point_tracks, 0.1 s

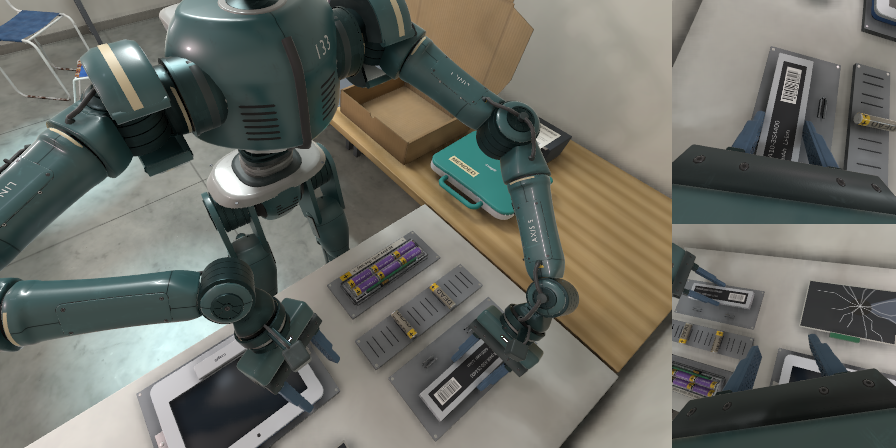R -27 229 504, 49 73 49, -50 69 -53, 66. L 259 279 653, -46 76 46, -59 -65 48, 53. Base. Camera 722, 1 -60 -80
0: (269.8, 331.3, 0.446)
1: (331.5, 351.7, 0.527)
2: (300.7, 405.9, 0.482)
10: (513.6, 329.6, 0.598)
11: (455.4, 352.6, 0.671)
12: (485.2, 385.0, 0.635)
base: (0.000, 0.000, 0.000)

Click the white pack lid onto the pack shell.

0: (269.8, 331.3, 0.446)
1: (331.5, 351.6, 0.527)
2: (300.7, 405.8, 0.482)
10: (511.7, 318.6, 0.590)
11: (454.8, 345.1, 0.660)
12: (480.7, 373.0, 0.630)
